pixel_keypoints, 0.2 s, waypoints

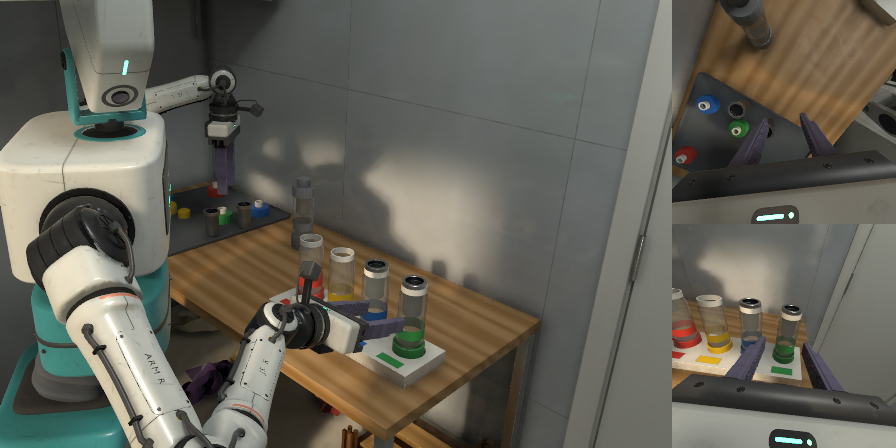R 75 159 1105, 64 4 76, 72 29 -63, 68. L -272 -97 1593, -3 93 37, -9 37 -92, 59. Camera 1547, 4 -92 -38

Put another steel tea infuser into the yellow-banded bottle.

R498643500523621500562651500 L377385538374460538382445537
